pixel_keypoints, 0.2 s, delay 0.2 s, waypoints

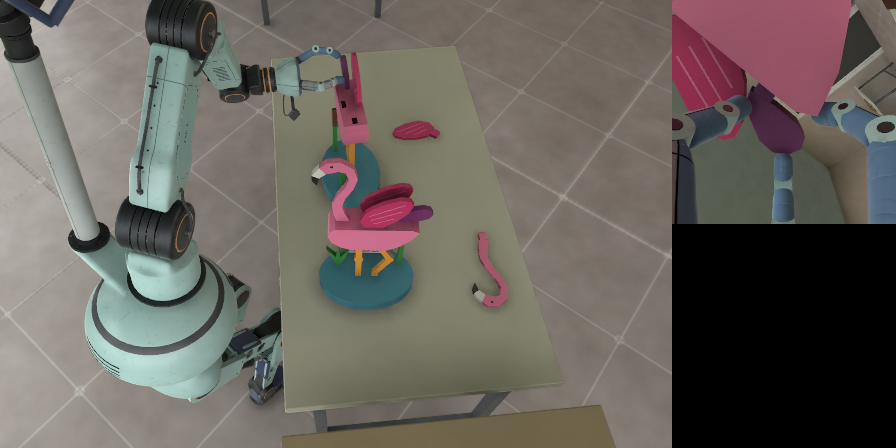R 0 -370 1324, 99 -13 7, -14 -65 75, 58, tips 0 -38 147, 27 18 146, -35 19 148. Base. Camera 1201, -1 -54 -84

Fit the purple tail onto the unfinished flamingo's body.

R447281499497285499493264499t500501500i504500501m503500499 B500500500
